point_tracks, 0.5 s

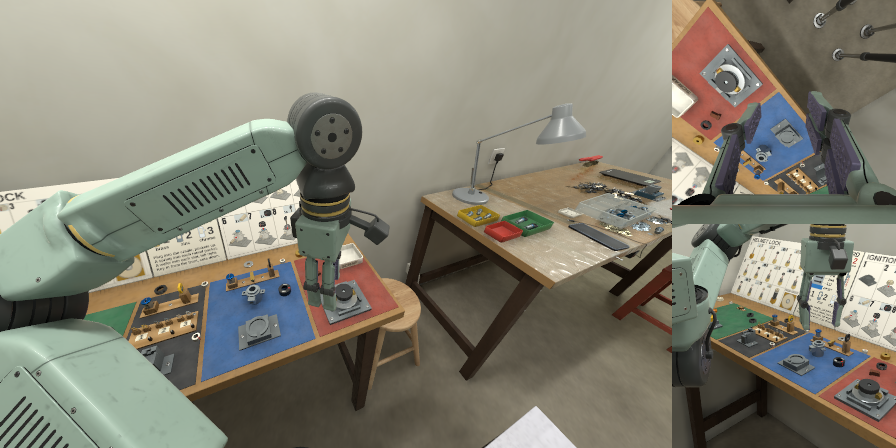R -13 102 380, 1 83 56, -29 54 -79, 51. Base. Camera 514, 0 -83 -56
0: (325.1, 224.7, 0.313)
1: (333.6, 268.3, 0.408)
2: (320.2, 300.0, 0.352)
base: (0.000, 0.000, 0.000)

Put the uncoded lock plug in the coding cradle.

0: (247.0, 229.6, 0.348)
1: (260.3, 271.4, 0.438)
2: (261.6, 294.5, 0.392)
